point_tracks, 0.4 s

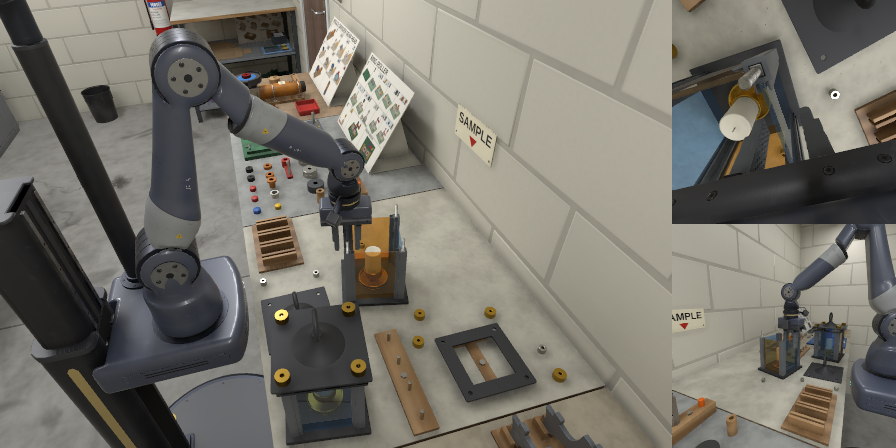R 26 46 1004, 5 78 63, -100 5 2, 36. Base. Camera 1652, -5 -78 -63
0: (344.1, 200.9, 0.929)
1: (358.1, 242.3, 1.004)
2: (334.1, 243.4, 1.005)
base: (0.000, 0.000, 0.000)

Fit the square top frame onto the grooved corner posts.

0: (344.2, 196.6, 0.921)
1: (360.0, 238.5, 0.996)
2: (332.4, 239.8, 0.997)
